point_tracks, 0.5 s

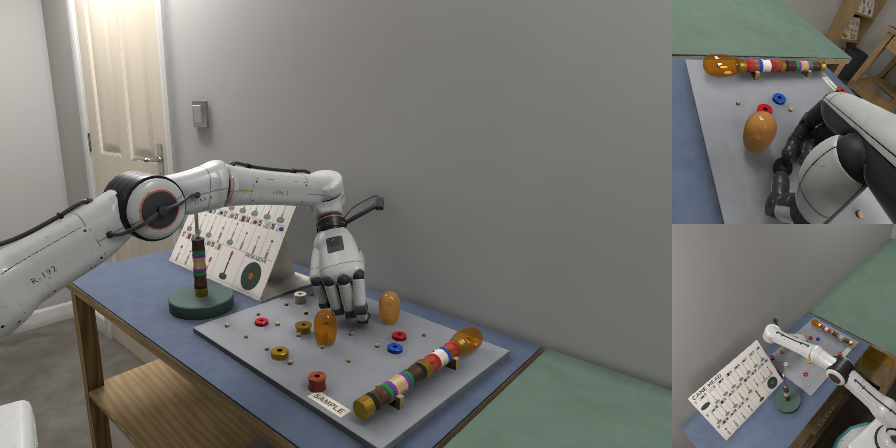R 57 195 967, 25 94 22, -2 23 -97, 10, tips 24 43 154, 25 86 156, 9 62 103, -14 57 92, -30 56 83. Base. Camera 429, 0 -97 -24
0: (348.1, 264.1, 0.940)
1: (362.2, 314.8, 0.981)
2: (362.7, 321.0, 0.952)
3: (0.024, 0.043, 0.154)
4: (0.025, 0.086, 0.156)
5: (0.009, 0.062, 0.103)
6: (-0.014, 0.057, 0.092)
7: (-0.030, 0.056, 0.083)
base: (0.000, 0.000, 0.000)

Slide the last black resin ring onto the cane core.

0: (339.6, 236.5, 0.928)
1: (353.8, 289.5, 0.967)
2: (354.8, 293.1, 0.947)
3: (0.025, 0.048, 0.153)
4: (0.026, 0.080, 0.155)
5: (0.009, 0.062, 0.094)
6: (-0.014, 0.058, 0.085)
7: (-0.030, 0.057, 0.076)
